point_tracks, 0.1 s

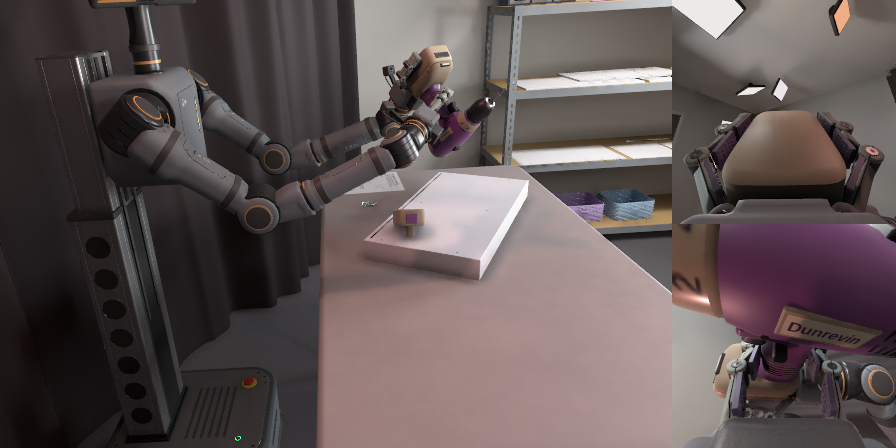R 249 -286 1221, 51 -57 64, -28 60 75, 47. L 221 -394 1198, 34 -53 -78, -81 25 -52, 90. Camera 1357, -6 -92 -39
0: (419.5, 125.2, 1.144)
1: (446.2, 91.5, 1.196)
2: (434.1, 113.2, 1.246)
10: (406.8, 91.2, 1.291)
11: (412.4, 55.6, 1.169)
12: (446.4, 51.8, 1.227)

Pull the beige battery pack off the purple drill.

0: (419.9, 124.8, 1.141)
1: (443.5, 94.6, 1.205)
2: (435.0, 113.9, 1.243)
10: (405.1, 85.2, 1.289)
11: (411.8, 49.0, 1.169)
12: (443.2, 45.6, 1.221)
